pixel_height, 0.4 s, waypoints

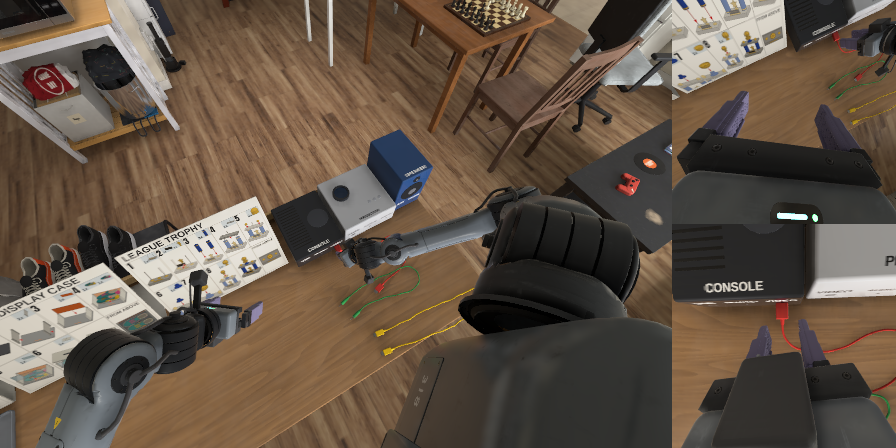R 32 895 336, -29 88 38, 80 0 60, 41. L -229 643 106, 12 90 42, 99 -7 -12, 94. Base. Camera 980, 0 90 44, 100 0 0

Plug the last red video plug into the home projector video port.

R355256090500449500499 L236305337 B500500500
